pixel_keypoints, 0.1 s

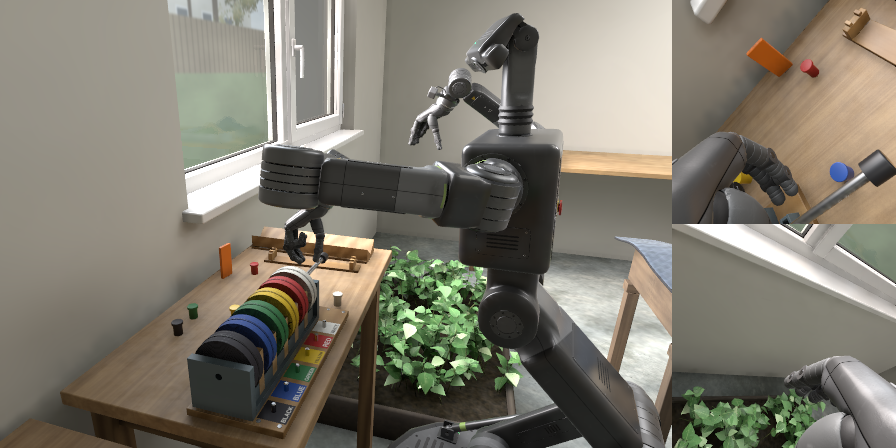R 296 -265 1474, -1 95 33, -62 -26 74, 96, tips 15 -12 123, 21 106 124, 4 106 125, -13 107 122, -28 104 102. L -66 79 1050, 12 99 10, 94 -8 -32, 22, tips 15 -28 124, 23 -65 125, 6 -65 125, -10 -40 66, -21 -39 59. Base. Camera 534, 1 -94 -33

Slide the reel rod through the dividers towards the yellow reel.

R590324501601383501575376501 L474464558482536542469537538t500500500i500500500m500500500r500500500l499500500 B500500500
